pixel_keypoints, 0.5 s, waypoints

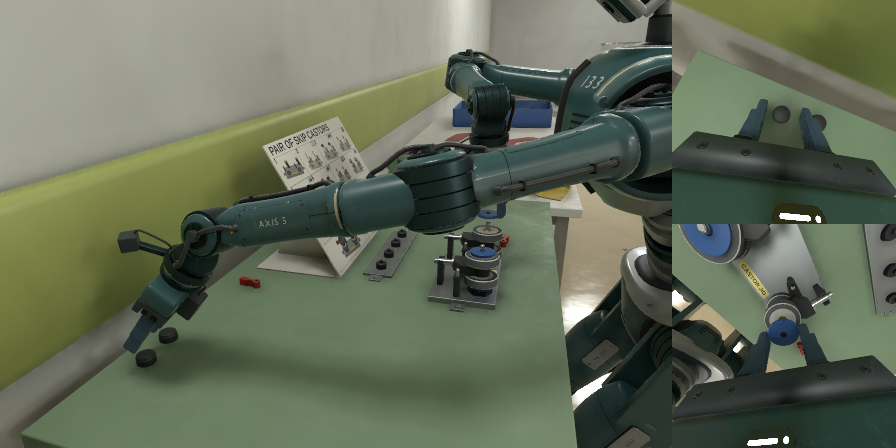R 298 -29 970, 13 89 44, -76 -20 62, 41. L -286 162 737, -58 73 37, 17 -33 93, 45. Base. Camera 1290, -4 -94 -34

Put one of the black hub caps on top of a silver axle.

R651392502663482505638476498 L346582502 B500500500
